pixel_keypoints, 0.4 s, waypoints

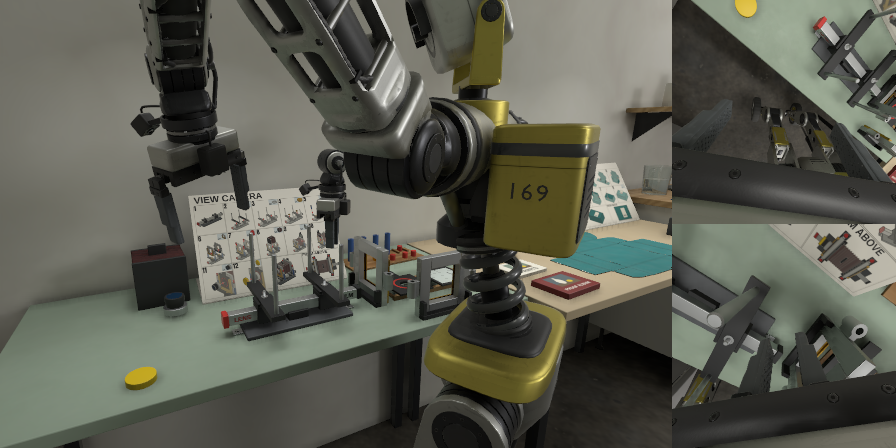R -10 47 1019, 0 97 24, 30 -23 93, 26. L -184 -11 574, 4 87 49, 59 -41 69, 110. Base. Camera 450, -1 -97 -24

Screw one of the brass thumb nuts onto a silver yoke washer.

R510436619509498618512493614 L358370500 B500500500
